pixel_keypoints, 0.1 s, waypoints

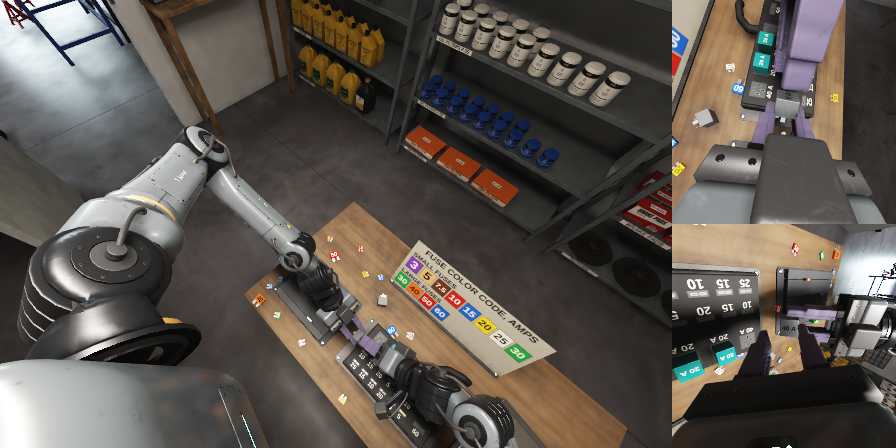R 89 306 688, -47 -5 88, -68 -62 -39, 40. L 52 292 733, 49 79 37, -72 61 -34, 27. Base. Camera 892, 0 -48 -88

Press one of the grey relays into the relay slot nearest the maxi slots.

R566721500538691496527669497 L496616500513670502523654497 B500500500
